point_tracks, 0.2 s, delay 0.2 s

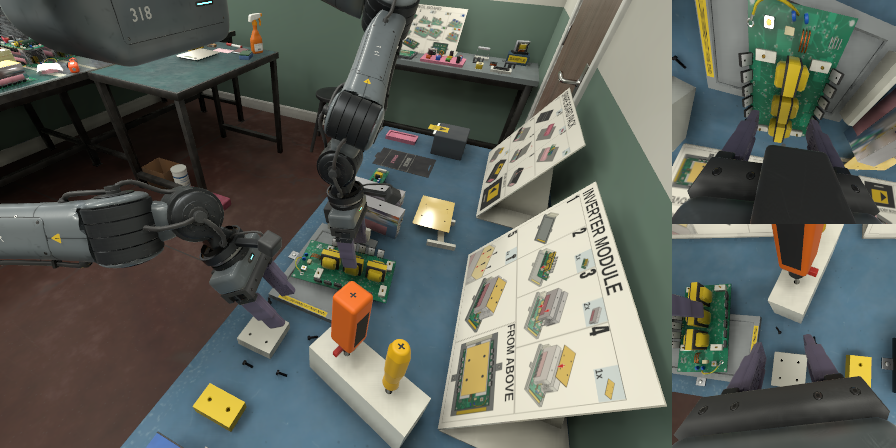R -94 133 551, 49 71 50, -16 64 -75, 54. L 40 54 706, 16 79 59, 32 -61 73, 68. Base. Camera 584, 4 -76 -65
0: (232.3, 255.3, 0.490)
1: (284.8, 285.8, 0.578)
2: (271.9, 322.5, 0.523)
10: (346.2, 201.9, 0.634)
11: (359.2, 235.3, 0.738)
12: (347.9, 263.0, 0.673)
base: (0.000, 0.000, 0.000)

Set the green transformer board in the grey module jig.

0: (232.3, 255.2, 0.490)
1: (284.8, 285.8, 0.578)
2: (271.9, 322.4, 0.523)
10: (345.6, 218.2, 0.659)
11: (358.3, 248.2, 0.762)
12: (347.3, 276.2, 0.698)
